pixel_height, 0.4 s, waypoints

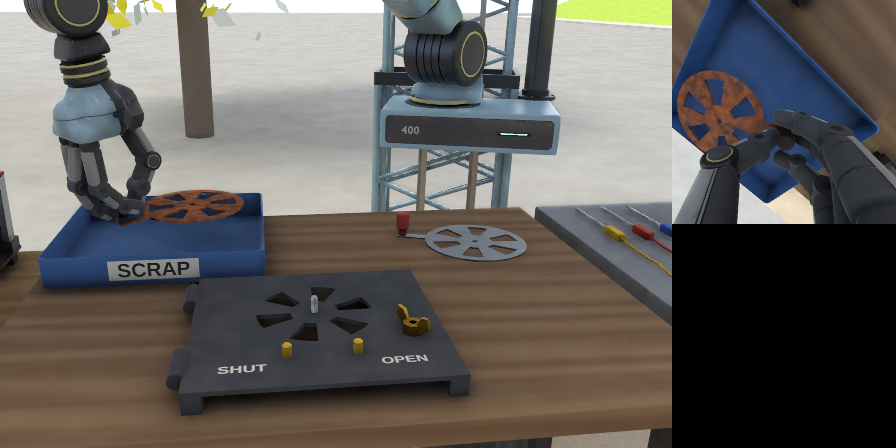R -307 279 891, 12 99 12, -68 17 -71, 17, tips 0 -17 175, 30 -5 172, 0 23 179, -30 -4 172. Base. Camera 372, 0 33 94, 100 0 0

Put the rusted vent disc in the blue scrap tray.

R129230046499500499485t500521490i500500500m500474491r500500500 B500500500
